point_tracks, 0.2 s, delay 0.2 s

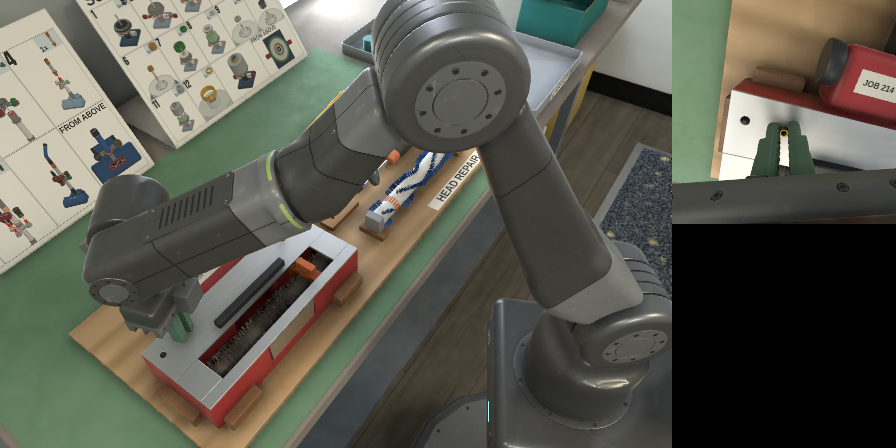R -212 145 753, 3 67 74, 29 -71 64, 8. Base. Camera 1600, -3 -67 -74
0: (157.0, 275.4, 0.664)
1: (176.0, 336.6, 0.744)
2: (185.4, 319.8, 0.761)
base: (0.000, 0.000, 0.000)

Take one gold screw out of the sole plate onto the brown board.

0: (156.0, 273.9, 0.662)
1: (178.0, 333.3, 0.743)
2: (182.2, 320.7, 0.757)
